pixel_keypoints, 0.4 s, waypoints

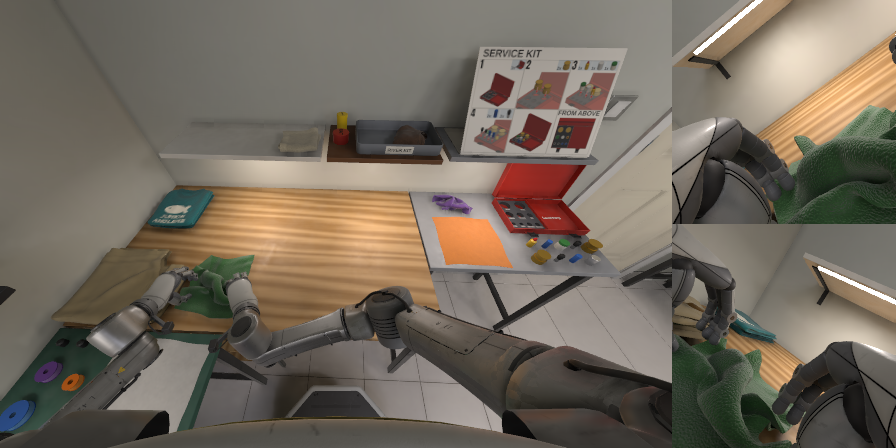R -313 226 725, -28 30 91, -35 -92 19, 39, tips 14 23 135, 25 79 136, 6 79 136, -11 79 131. L -483 210 742, 1 31 95, -2 95 -31, 39, tips 14 -23 134, 24 -79 135, 6 -79 135, -11 -79 131. Base. Head 0 48. Camera 737, 0 -67 -75

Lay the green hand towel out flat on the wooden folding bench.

R401604524407615522403593519t500501500i500499500m500499500r500499500 L331593517355607517358584512t500500500i500500500m500500500r500500500 B500500500
